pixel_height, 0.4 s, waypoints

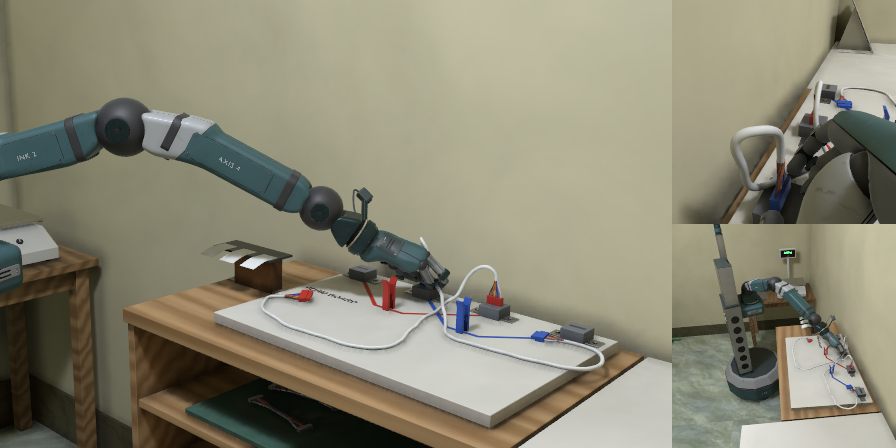R 170 460 1463, 47 75 46, 74 -5 -67, 25, tips 17 20 107, 16 75 108, 7 44 68. Base. Camera 505, 0 24 97, 100 -2 0

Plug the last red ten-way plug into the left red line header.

R408252109490498500499t500499500i500500500m500499506 B500500500
